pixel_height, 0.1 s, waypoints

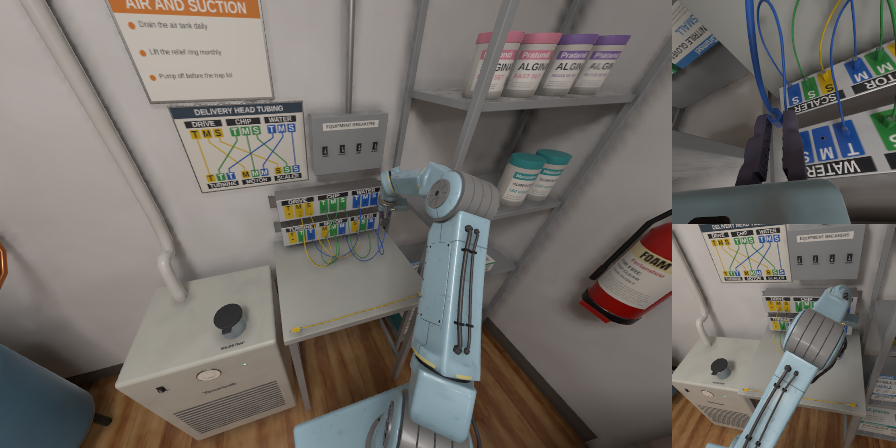R 187 505 743, -1 93 36, -100 -1 -2, 13. Camera 734, 0 59 81, 100 0 0

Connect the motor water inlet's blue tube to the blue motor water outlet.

R370207220520472503487
